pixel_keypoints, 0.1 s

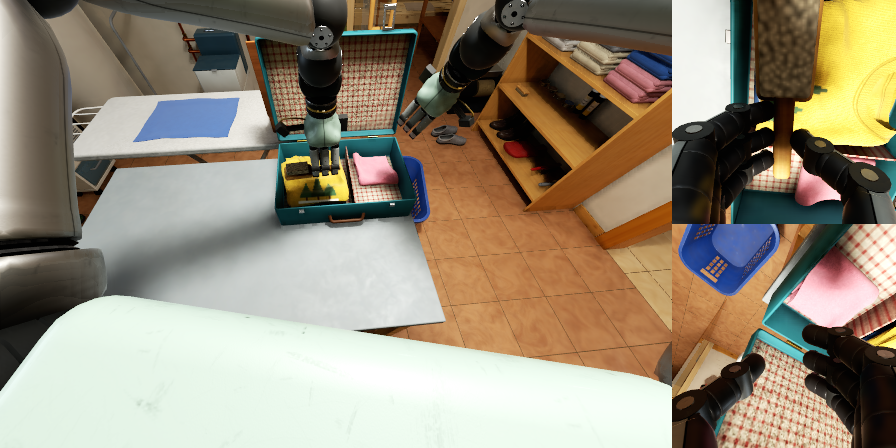R 209 -271 592, -15 11 98, -71 68 -18, 30, tips 0 -25 145, 23 23 147, 0 23 146, -23 24 147. L -31 -149 570, -1 53 85, -14 -84 52, 11, tips 0 14 144, 23 -16 146, 0 -15 146, -23 -14 146. Base. Head 8 58. Camera 576, 0 -53 -85

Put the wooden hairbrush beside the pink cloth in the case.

R618294486590331486581347489t500501500i500499500m500499500r500499500 L497350512496408505498416515t500488496i500506498m500507497r500507498 B500500500
